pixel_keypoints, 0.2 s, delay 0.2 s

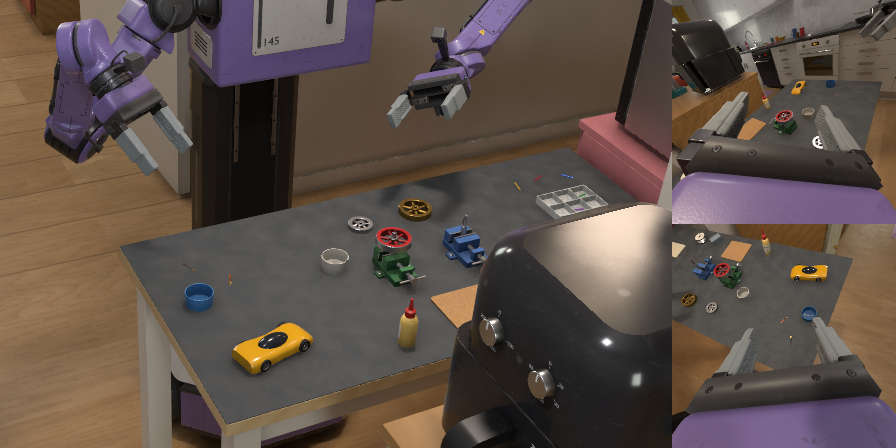R -265 -108 1743, 60 80 6, -51 44 -73, 76. L 144 -188 1910, -40 54 -74, -84 9 53, 94. Camera 1092, 7 -83 -55

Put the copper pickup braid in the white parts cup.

R302311495362394498321429499 L606288500
